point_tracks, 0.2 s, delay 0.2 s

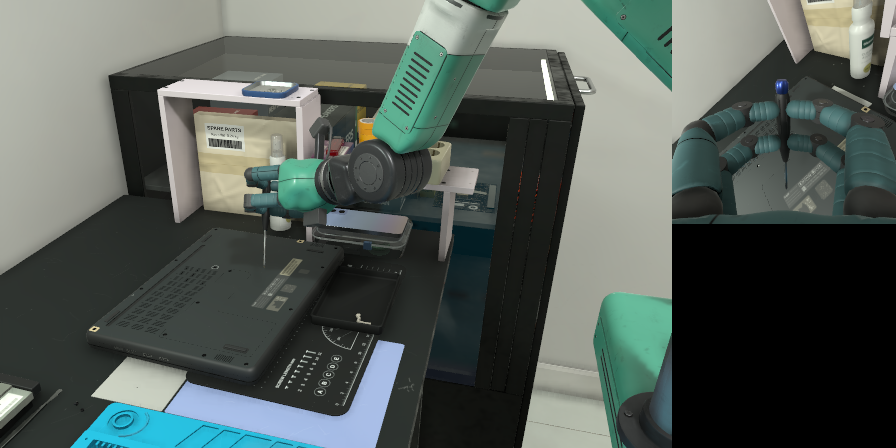R -105 -37 856, -66 11 74, 75 13 65, 5, tips 18 -11 130, 18 10 130, -18 10 130, -18 -11 129. Camera 1280, 0 -90 -44
0: (315.6, 184.7, 0.767)
1: (255.8, 196.1, 0.848)
2: (270.0, 198.7, 0.864)
3: (0.018, -0.011, 0.130)
4: (0.018, 0.010, 0.130)
5: (-0.018, 0.010, 0.130)
6: (-0.018, -0.011, 0.129)

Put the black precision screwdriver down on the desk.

0: (346.9, 186.3, 0.746)
1: (289.8, 217.8, 0.828)
2: (301.6, 222.0, 0.838)
3: (0.018, -0.001, 0.124)
4: (0.018, -0.009, 0.115)
5: (-0.018, -0.010, 0.114)
6: (-0.018, 0.008, 0.117)
